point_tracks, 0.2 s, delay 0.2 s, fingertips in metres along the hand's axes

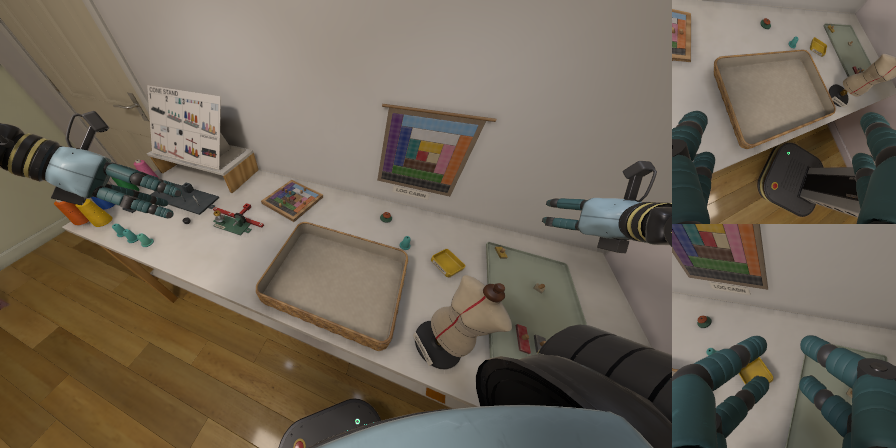R 476 -23 472, 11 -14 98, 99 11 -10, 25, tips 19 -20 131, 19 20 131, -19 21 131, -19 -20 131. L -311 -49 408, 70 28 66, 63 20 -75, 112, tips 19 66 131, 19 -66 131, -19 -66 131, -19 66 131. Base. Camera 699, 0 -68 -73
0: (628.1, 219.4, 0.354)
1: (549.8, 211.0, 0.474)
2: (572.9, 213.2, 0.469)
3 thumb: (0.019, -0.020, 0.131)
4 index: (0.019, 0.020, 0.131)
5 middle: (-0.019, 0.021, 0.131)
6 ring: (-0.019, -0.020, 0.131)
10: (66.8, 166.5, 0.329)
11: (166.9, 200.9, 0.359)
12: (162.7, 192.5, 0.458)
13 thumb: (0.019, 0.066, 0.131)
14 index: (0.019, -0.066, 0.131)
15 middle: (-0.019, -0.066, 0.131)
16 ring: (-0.019, 0.066, 0.131)
base: (0.000, 0.000, 0.000)

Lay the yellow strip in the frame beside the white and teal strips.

0: (628.4, 219.5, 0.353)
1: (549.9, 211.1, 0.473)
2: (573.1, 213.3, 0.468)
3 thumb: (0.019, -0.021, 0.131)
10: (65.6, 166.8, 0.328)
11: (166.0, 201.2, 0.358)
12: (162.1, 192.7, 0.457)
base: (-0.048, -0.054, -0.013)
